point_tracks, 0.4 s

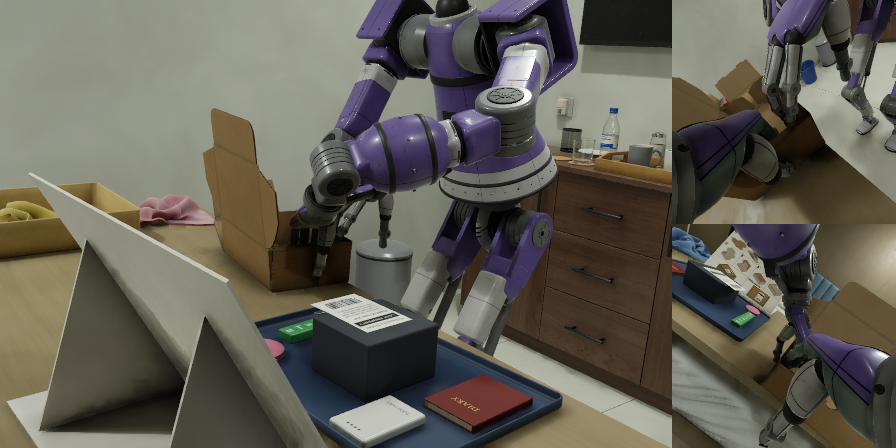R 46 28 1292, -23 97 7, -72 -12 -68, 96, tips 15 -12 123, 20 110 123, 4 106 125, -12 107 121. L -36 80 1230, -4 97 24, 37 24 -90, 4, tips 15 -39 123, 20 -60 124, 5 -58 124, -12 -56 120. Base. Camera 417, 4 -97 -25
0: (375.6, 174.0, 1.283)
1: (381.8, 241.4, 1.331)
2: (337.4, 234.6, 1.253)
3: (0.015, -0.012, 0.123)
4: (0.020, 0.110, 0.123)
5: (0.004, 0.106, 0.125)
6: (-0.012, 0.107, 0.121)
10: (317.2, 201.6, 1.201)
11: (317.0, 271.1, 1.219)
12: (312.2, 267.0, 1.241)
13: (0.015, -0.039, 0.123)
14: (0.020, -0.060, 0.124)
15: (0.005, -0.058, 0.124)
16: (-0.012, -0.056, 0.120)
base: (0.000, 0.000, 0.000)

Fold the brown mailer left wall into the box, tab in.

0: (373.3, 179.5, 1.282)
1: (380.4, 245.1, 1.333)
2: (337.9, 242.0, 1.259)
3: (0.015, -0.012, 0.124)
4: (0.022, 0.092, 0.128)
5: (0.004, 0.107, 0.125)
6: (-0.012, 0.106, 0.121)
10: (316.9, 204.2, 1.202)
11: (316.5, 273.2, 1.222)
12: (312.5, 269.8, 1.240)
13: (0.015, -0.053, 0.118)
14: (0.021, -0.053, 0.122)
15: (0.004, -0.055, 0.123)
16: (-0.012, -0.053, 0.119)
